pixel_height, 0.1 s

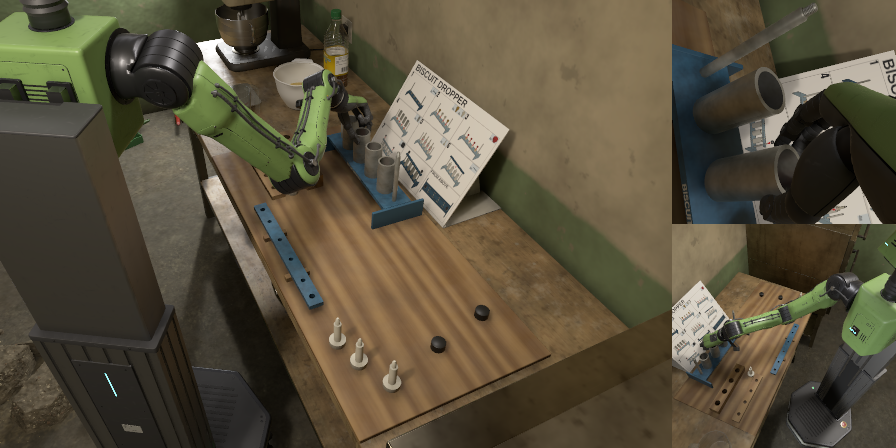R 72 817 1292, 39 91 -16, 43 -3 90, 44, tips 15 19 124, 24 77 125, 6 77 125, -10 40 66. Base. Camera 969, 0 66 75, 100 0 0

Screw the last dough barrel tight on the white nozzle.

R360133151500499500496t500503500i500498500m500499500r500500500
